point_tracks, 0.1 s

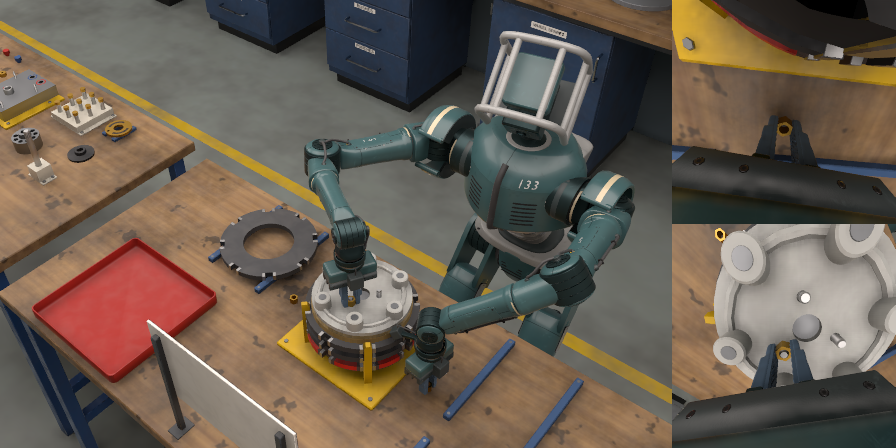R 33 172 1749, 3 73 68, 94 -25 23, 18. L 210 368 1754, 4 74 67, 74 -47 48, 18. Base. Camera 1490, -3 -74 -68
0: (348.8, 261.6, 1.668)
1: (341.8, 300.8, 1.744)
2: (357.4, 296.2, 1.753)
10: (428.9, 350.8, 1.673)
11: (432.4, 379.2, 1.763)
12: (421.0, 388.7, 1.744)
base: (0.000, 0.000, 0.000)

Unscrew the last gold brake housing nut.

0: (348.8, 261.3, 1.667)
1: (347.0, 300.7, 1.743)
2: (353.0, 295.6, 1.753)
10: (429.2, 354.2, 1.681)
11: (429.8, 384.6, 1.766)
12: (423.8, 389.6, 1.757)
